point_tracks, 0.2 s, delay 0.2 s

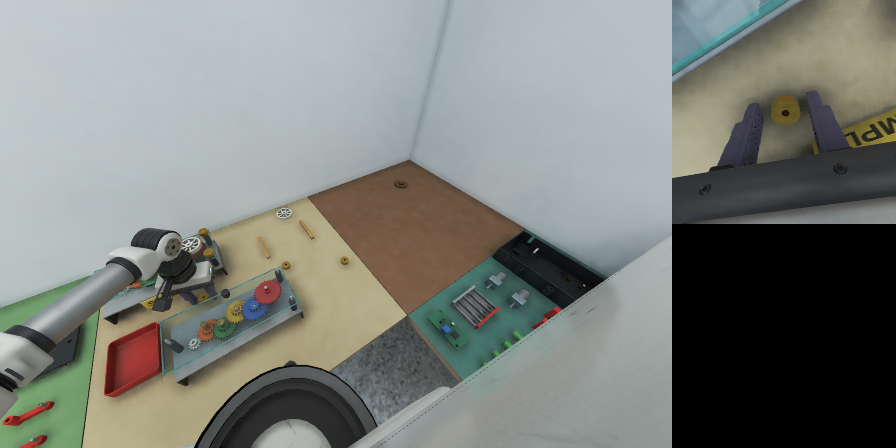R -364 201 615, 0 71 70, -96 20 -20, 42. Base. Camera 594, 0 -71 -71
0: (181.5, 272.1, 0.531)
1: (214.7, 293.4, 0.621)
2: (190.5, 299.3, 0.609)
base: (0.000, 0.000, 0.000)

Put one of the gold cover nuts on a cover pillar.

0: (181.5, 272.2, 0.531)
1: (206.6, 295.4, 0.617)
2: (198.7, 297.3, 0.613)
